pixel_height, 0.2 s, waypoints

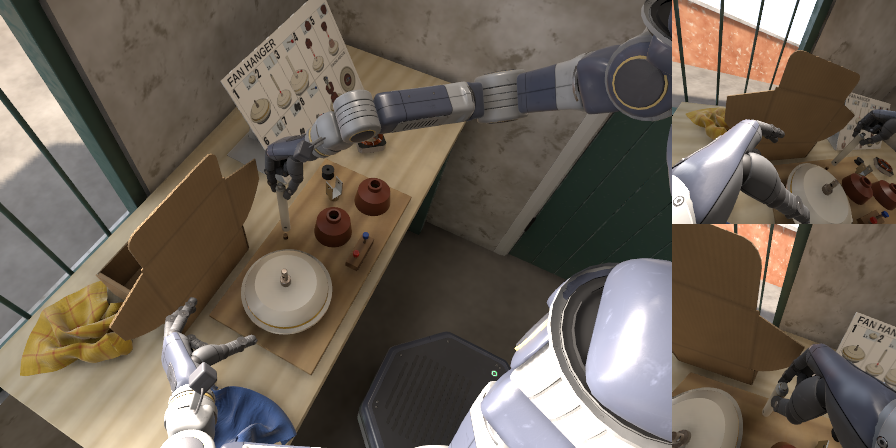R -89 704 528, -18 95 -28, -82 1 57, 7, tips 15 30 125, 16 59 126, 7 44 63, -10 41 57, -22 41 52. L -168 696 248, 40 55 74, 88 0 -48, 96, tips 15 12 123, 23 -106 124, 6 -106 125, -10 -40 66, -22 -39 60. Base. Camera 910, 3 84 54, 100 -3 0

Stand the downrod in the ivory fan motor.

R278184247500512500493t501515496i502486495m500500499r500501500l500501499 L218323214t500500500i499500500m500500500r500500501l500500500 B500500500
